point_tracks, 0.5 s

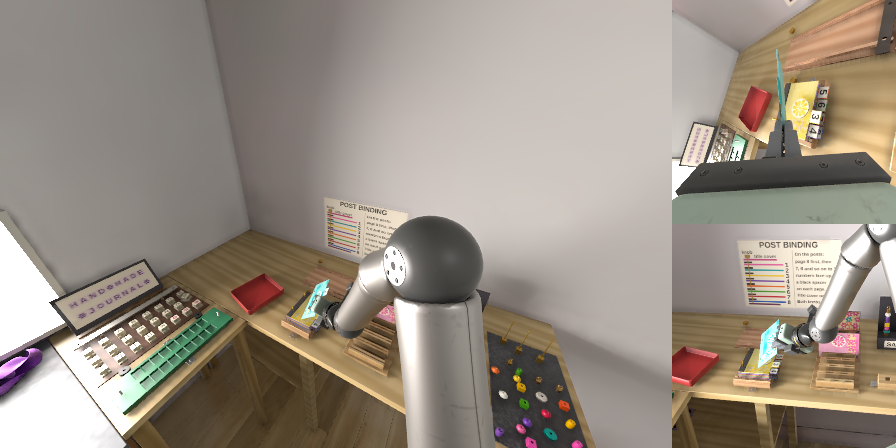R -60 274 746, -42 17 89, 77 59 25, 2. Base. Camera 736, 0 -89 -46
0: (331.5, 312.2, 0.639)
1: (314.3, 303.8, 0.743)
2: (319.5, 307.0, 0.748)
base: (0.000, 0.000, 0.000)

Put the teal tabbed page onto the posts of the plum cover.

0: (333.1, 317.8, 0.675)
1: (311.9, 304.2, 0.769)
2: (314.9, 308.2, 0.776)
